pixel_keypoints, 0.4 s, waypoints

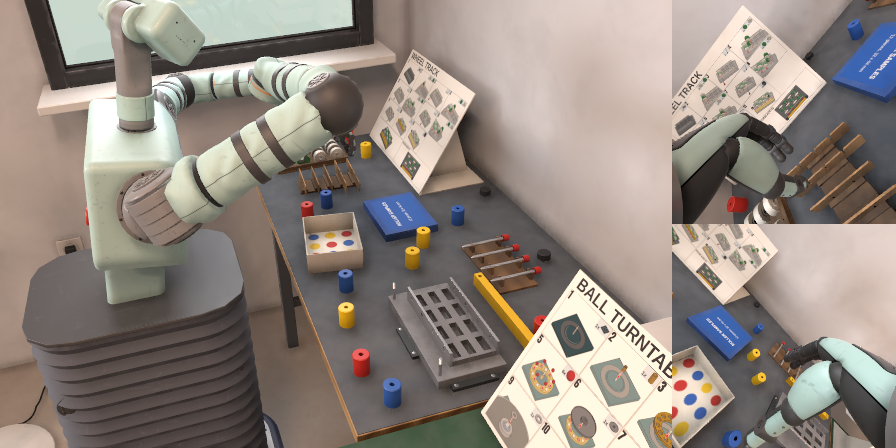R -20 -144 1333, 6 85 52, 96 -20 21, 81, tips 13 -10 103, 18 89 104, 3 90 105. L -18 -233 1767, 6 85 52, -97 17 -17, 28, tips 13 -18 105, 18 -60 106, 4 -59 105. Base. Camera 1648, -6 -85 -53

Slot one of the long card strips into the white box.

R485312499466401499512388499 L511334528507395528518392526t500490498i500510498m500506499 B500500500
